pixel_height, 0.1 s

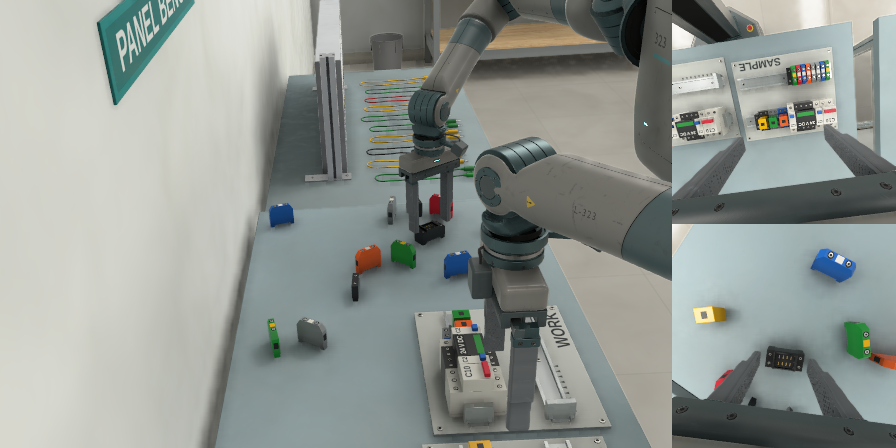R 159 789 1467, 0 100 0, -85 0 -53, 76. L 162 587 694, 0 100 0, 0 0 -100, 128. Base. Camera 834, -3 47 88, 100 6 0

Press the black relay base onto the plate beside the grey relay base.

R429228025500500500500 L504377247500500500500 B500500500
